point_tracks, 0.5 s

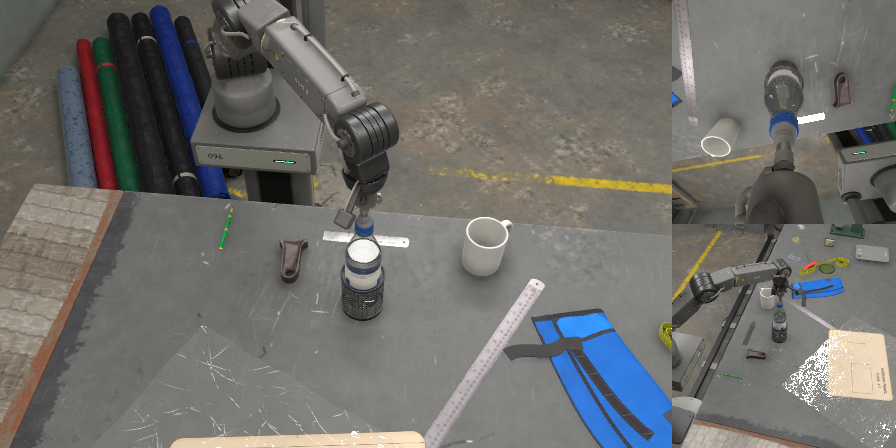R 47 -3 1131, 2 65 76, -99 -9 9, 0. Base. Camera 1104, -2 -65 -76
0: (364.3, 170.1, 1.039)
1: (369.1, 221.6, 1.130)
2: (357.1, 220.5, 1.131)
base: (0.000, 0.000, 0.000)

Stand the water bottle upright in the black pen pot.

0: (363.7, 180.7, 1.058)
1: (380.3, 231.4, 1.147)
2: (345.0, 228.4, 1.153)
